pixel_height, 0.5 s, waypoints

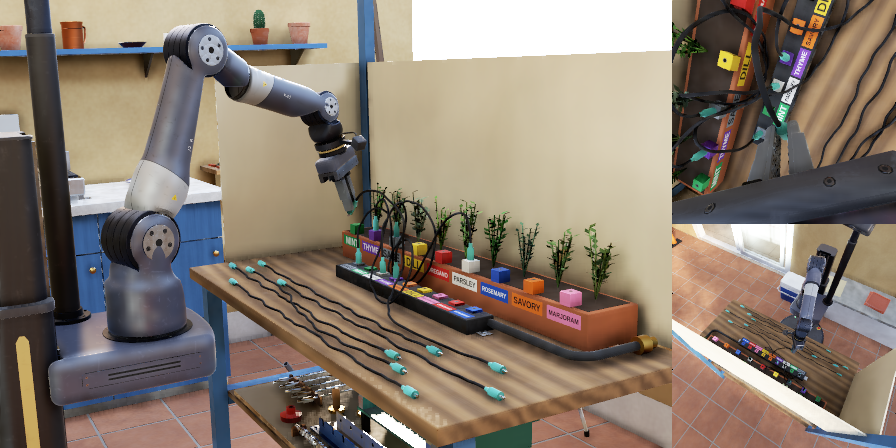R 21 304 1850, 27 96 10, -41 21 -89, 11. Base. Camera 505, -1 19 98, 100 4 0

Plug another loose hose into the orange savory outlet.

R378225161479481468490
